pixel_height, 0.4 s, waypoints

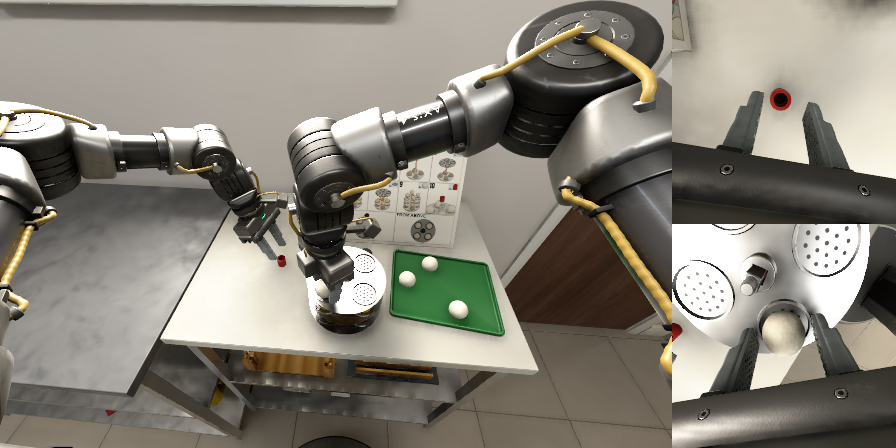R -20 447 284, 0 100 0, 54 0 -84, 50. L -153 521 440, 32 94 -11, -33 0 -94, 38. Base. Camera 584, 0 70 71, 100 0 0

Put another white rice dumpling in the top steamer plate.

R332265192500504500500 L275248063 B500500500
